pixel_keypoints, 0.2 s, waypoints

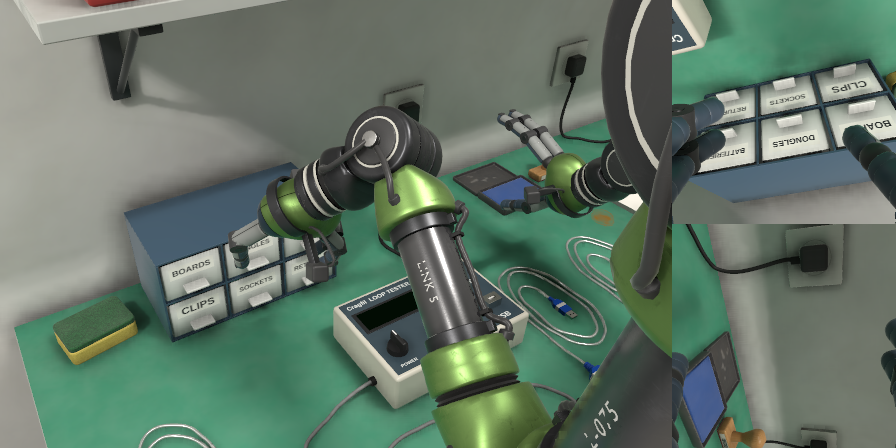R 274 -95 994, -51 -35 78, -10 -89 -45, 126, tips 0 -75 146, 12 74 147, -12 74 147. L -66 40 775, -24 48 85, -95 4 -30, 79, tips 0 49 145, 12 -47 147, -12 -47 147. Camera 655, 0 -81 -59

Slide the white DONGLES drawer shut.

done
